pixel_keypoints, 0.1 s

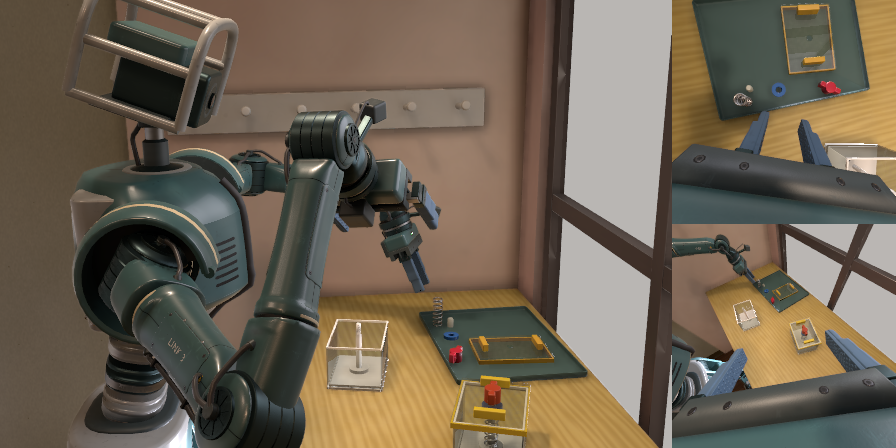R 64 -5 1024, 37 40 84, 92 -3 -39, 110. L 181 125 1701, 39 92 10, -31 23 -92, 42. Base. Camera 684, -2 -97 -25

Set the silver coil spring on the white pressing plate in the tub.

R516430500 L574510520594591524595577525 B500500500
